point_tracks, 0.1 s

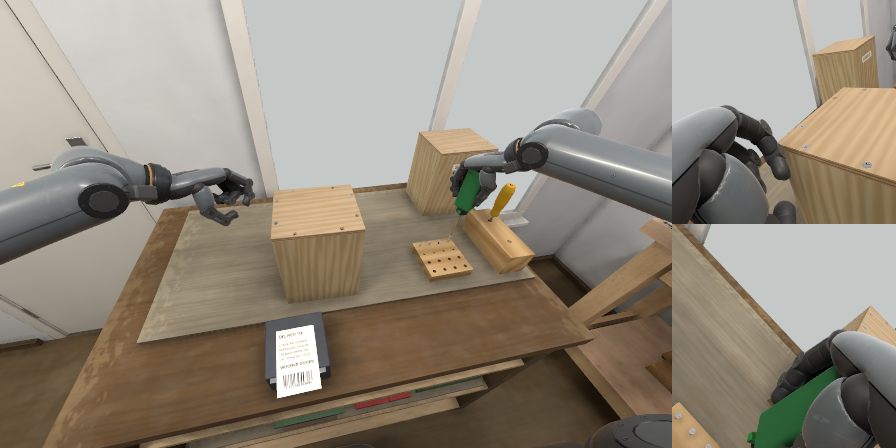R 319 -69 606, -1 72 69, -42 -63 65, 35, tips 6 20 122, 26 69 124, 6 74 124, -15 76 121. L -191 -26 500, 46 62 63, -41 78 -47, 8, tips 17 -30 107, 25 -64 109, 6 -44 75, -13 -40 66. Base. Head -8 43. Camera 574, 0 -73 -68
0: (485.9, 149.6, 0.523)
1: (473.5, 201.3, 0.588)
2: (456.5, 188.9, 0.624)
3: (0.006, 0.020, 0.122)
4: (0.026, 0.069, 0.124)
5: (0.006, 0.074, 0.124)
6: (-0.015, 0.076, 0.121)
10: (192.1, 164.4, 0.424)
11: (237.0, 215.3, 0.494)
12: (245.0, 204.9, 0.507)
13: (0.017, -0.030, 0.107)
14: (0.025, -0.064, 0.109)
15: (0.006, -0.044, 0.075)
16: (-0.013, -0.040, 0.066)
base: (0.000, 0.000, 0.000)
head: (-0.137, 0.749)

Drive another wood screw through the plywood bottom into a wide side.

0: (493.8, 130.3, 0.494)
1: (477.3, 185.2, 0.564)
2: (463.9, 176.3, 0.590)
3: (0.016, 0.067, 0.103)
4: (0.024, 0.044, 0.115)
5: (0.006, 0.059, 0.120)
6: (-0.014, 0.069, 0.120)
10: (190.9, 164.5, 0.423)
11: (236.2, 215.5, 0.492)
12: (244.2, 205.1, 0.505)
13: (0.017, -0.029, 0.108)
14: (0.026, -0.064, 0.109)
15: (0.006, -0.043, 0.074)
